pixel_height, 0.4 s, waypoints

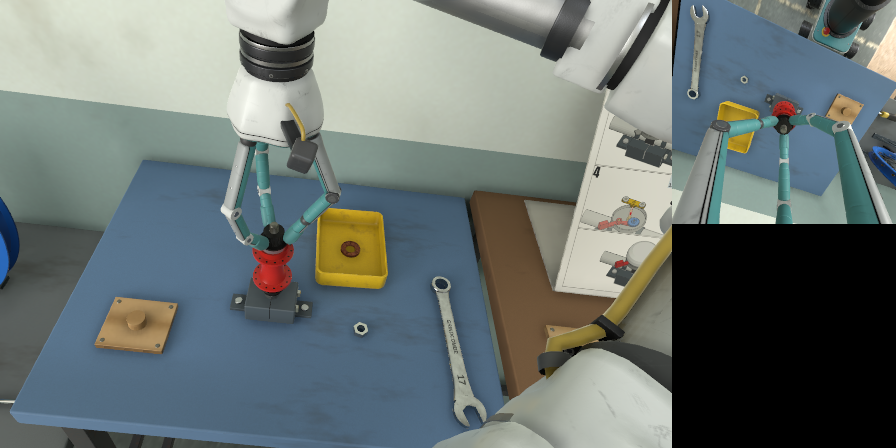R -26 405 375, 1 100 0, -98 0 19, 21, tips 0 -17 199, 15 7 200, -15 9 200. Camera 554, 8 71 70, 99 -11 0

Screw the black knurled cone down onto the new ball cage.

R272230149500412500506t500498500i502501499m498501499
